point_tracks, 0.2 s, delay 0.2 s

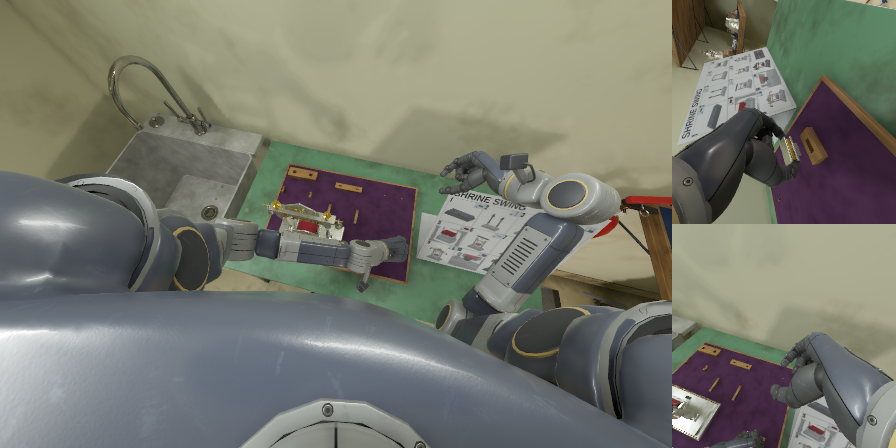R 261 -103 535, -53 20 83, 23 -90 36, 19, tips 15 23 125, 15 70 126, 6 43 74, -10 40 66, -21 39 60. L 188 78 771, 9 -19 98, -98 -18 6, 23, tips 15 -19 124, 16 -71 125, 6 -44 66, -10 -40 59, -21 -39 54. Base. Head 13 68. Camera 823, 0 -37 -93
0: (501.7, 158.0, 0.435)
1: (443.9, 186.9, 0.528)
2: (444.7, 173.3, 0.542)
3: (0.015, 0.023, 0.125)
4: (0.015, 0.070, 0.126)
5: (0.006, 0.043, 0.074)
6: (-0.010, 0.040, 0.066)
7: (-0.021, 0.039, 0.060)
10: (395.7, 257.4, 0.654)
11: (383.5, 244.4, 0.772)
12: (396.0, 246.7, 0.770)
13: (0.015, -0.019, 0.124)
14: (0.016, -0.071, 0.125)
15: (0.006, -0.044, 0.066)
16: (-0.010, -0.040, 0.059)
17: (-0.021, -0.039, 0.054)
base: (0.000, 0.000, 0.000)
head: (0.233, 1.192)

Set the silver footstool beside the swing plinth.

0: (501.5, 158.0, 0.435)
1: (443.8, 186.8, 0.528)
2: (444.7, 173.3, 0.542)
4: (0.015, 0.069, 0.126)
5: (0.006, 0.044, 0.074)
7: (-0.021, 0.039, 0.059)
10: (394.9, 229.7, 0.603)
11: (379.2, 224.4, 0.721)
12: (387.9, 224.3, 0.722)
13: (0.016, -0.033, 0.122)
14: (0.017, -0.058, 0.122)
15: (0.006, -0.044, 0.063)
16: (-0.010, -0.041, 0.057)
17: (-0.021, -0.041, 0.052)
